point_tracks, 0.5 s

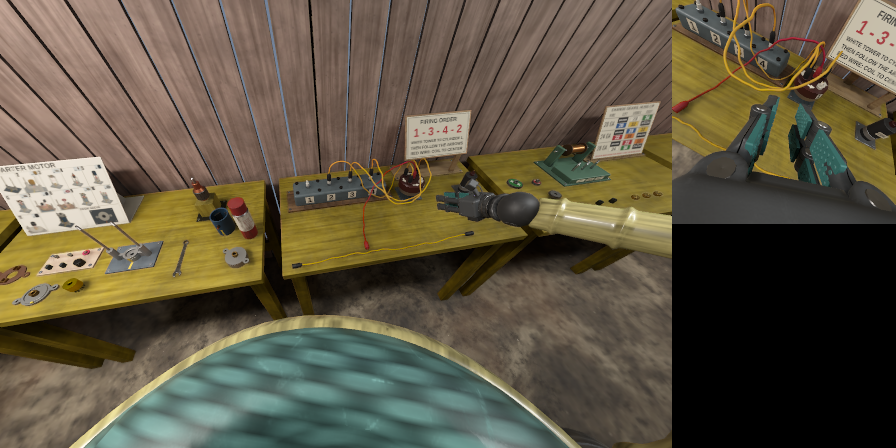R 381 -80 777, -33 -19 92, 90 -34 26, 25. Base. Camera 1549, 0 -64 -77
0: (476.5, 203.7, 0.666)
1: (439.6, 202.0, 0.771)
2: (449.7, 197.9, 0.783)
base: (0.000, 0.000, 0.000)

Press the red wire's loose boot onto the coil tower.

0: (435.4, 205.7, 0.631)
1: (404.3, 215.9, 0.744)
2: (426.1, 208.6, 0.755)
